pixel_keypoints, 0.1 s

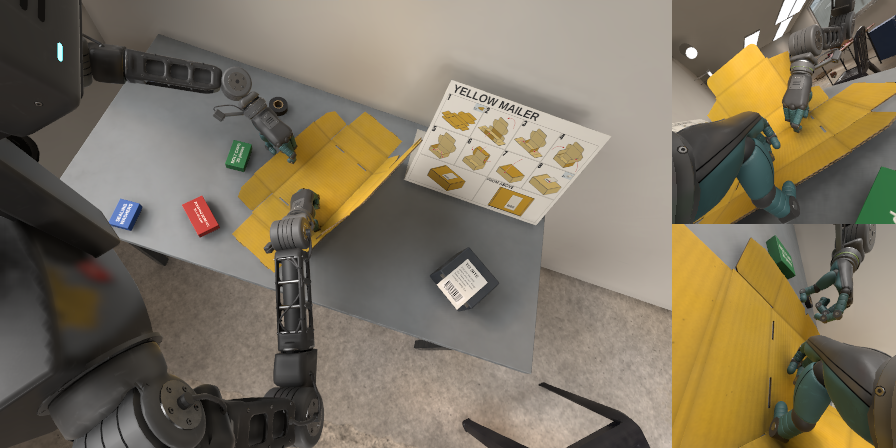R -60 -32 980, 40 18 90, -25 -92 30, 28, tips 15 16 107, 16 75 107, 6 44 75, -10 40 66. L -146 -181 985, 18 56 81, -75 -46 48, 34, tips 15 -12 109, 16 -78 108, 6 -44 74, -10 -40 66. Base. Camera 913, 14 -34 -93

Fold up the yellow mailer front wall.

R456471516480500512475473515t505499501i498510504m500500500r500500500 L440356477452406471461413476t502493497i500499500m500500499r500500500 B500500500
